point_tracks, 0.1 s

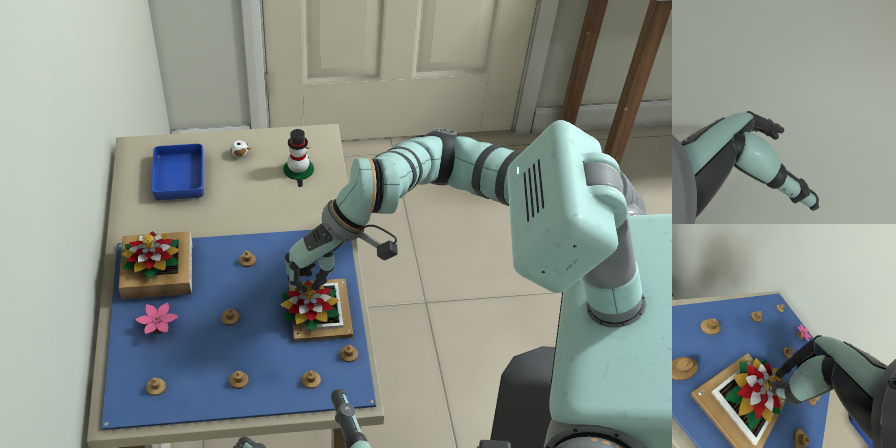R -40 93 1338, -1 68 73, -97 18 -18, 0, tips 13 30 104, 13 50 105, 6 36 60. L -35 170 755, -58 -69 43, 78 -31 55, 81, tips 13 10 103, 18 -89 104, 3 -90 105. Camera 1917, 1 -68 -73
0: (307.9, 231.2, 1.250)
1: (315.2, 283.8, 1.340)
2: (302.2, 286.3, 1.336)
3: (0.013, 0.030, 0.104)
4: (0.013, 0.050, 0.105)
5: (0.006, 0.036, 0.060)
10: (379.4, 542.7, 0.702)
11: (339.6, 398.6, 0.782)
12: (244.5, 450.5, 0.727)
13: (0.013, 0.010, 0.103)
14: (0.018, -0.089, 0.104)
15: (0.003, -0.090, 0.105)

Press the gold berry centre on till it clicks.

0: (307.6, 233.2, 1.254)
1: (316.5, 285.1, 1.344)
2: (300.6, 288.3, 1.340)
3: (0.013, 0.028, 0.104)
4: (0.013, 0.054, 0.105)
10: (379.3, 542.2, 0.702)
11: (339.5, 398.2, 0.782)
12: (244.4, 450.0, 0.727)
15: (0.003, -0.089, 0.105)
